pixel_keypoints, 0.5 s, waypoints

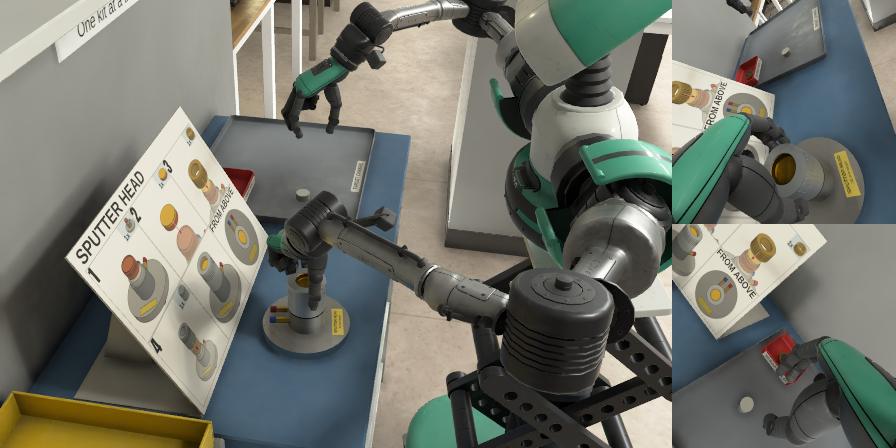R -42 -183 1326, -4 81 58, -97 11 -22, 46, tips 15 17 125, 24 77 125, 7 77 125, -10 41 66, -21 39 60. L -46 93 1068, -3 81 58, 28 57 -78, 65, tips 15 -7 124, 24 -87 125, 6 -87 125, -10 -40 66, -21 -39 60. Base. Camera 1643, 3 -81 -58

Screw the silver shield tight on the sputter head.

R479269500495354501459358500t500500500m500500500l500500500 L471494499496601517445576483t500500500i500500500m500500500r500500500l501501500 B500500500
